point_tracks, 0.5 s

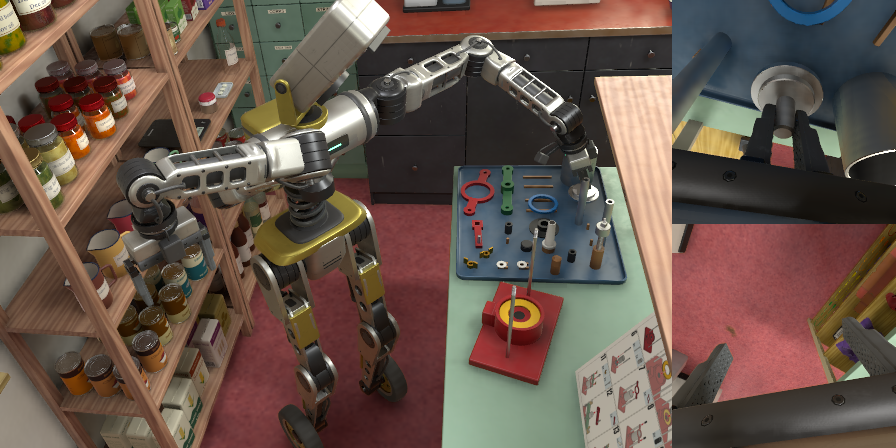R -268 95 1100, 11 75 65, 79 -46 40, 110. L 640 -108 1656, 45 69 57, 7 -66 75, 18. Base. Camera 2031, -11 -75 -65
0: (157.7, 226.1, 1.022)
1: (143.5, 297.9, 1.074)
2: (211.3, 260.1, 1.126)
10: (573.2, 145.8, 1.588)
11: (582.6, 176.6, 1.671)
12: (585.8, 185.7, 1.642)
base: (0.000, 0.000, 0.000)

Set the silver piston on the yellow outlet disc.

0: (157.6, 226.1, 1.022)
1: (143.4, 297.9, 1.075)
2: (211.1, 260.1, 1.126)
10: (542.1, 141.7, 1.555)
11: (553.7, 174.9, 1.634)
12: (555.1, 182.3, 1.611)
